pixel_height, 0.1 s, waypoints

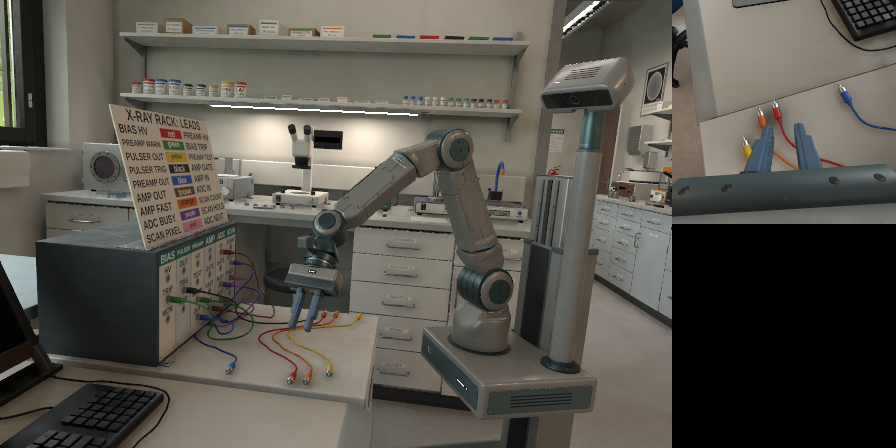R -52 344 900, -22 80 -56, -93 0 36, 23. Base. Camera 439, 1 15 99, 100 -6 0

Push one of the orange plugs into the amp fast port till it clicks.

R309356046499473500500 B500500500
